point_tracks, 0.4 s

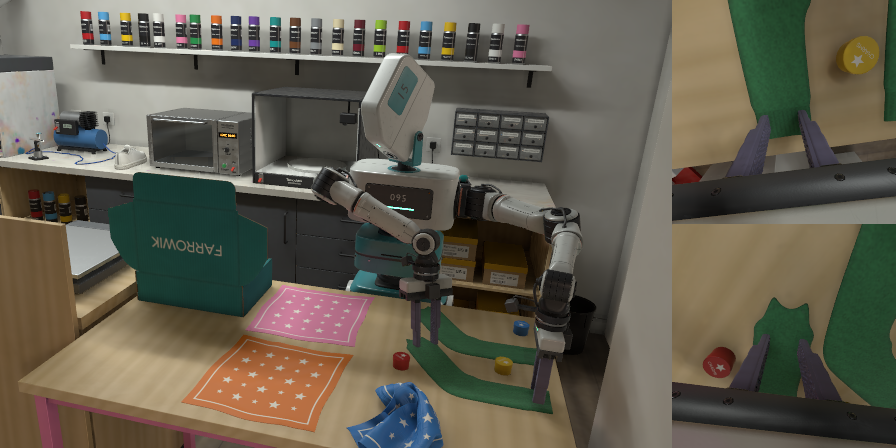R 232 301 1402, 2 99 15, 94 -7 33, 40. L 452 374 1213, -4 95 31, 26 -29 92, 41. Base. Camera 747, 4 -95 -32
0: (424.8, 294.2, 1.384)
1: (414.1, 340.7, 1.392)
2: (434.7, 337.5, 1.412)
10: (545.8, 343.1, 1.175)
11: (536.0, 382.5, 1.241)
12: (538.2, 398.1, 1.185)
base: (0.000, 0.000, 0.000)

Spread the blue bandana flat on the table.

0: (425.0, 296.9, 1.384)
1: (414.2, 343.3, 1.393)
2: (434.8, 340.1, 1.413)
10: (545.4, 344.7, 1.177)
11: (535.5, 384.0, 1.242)
12: (537.7, 399.6, 1.187)
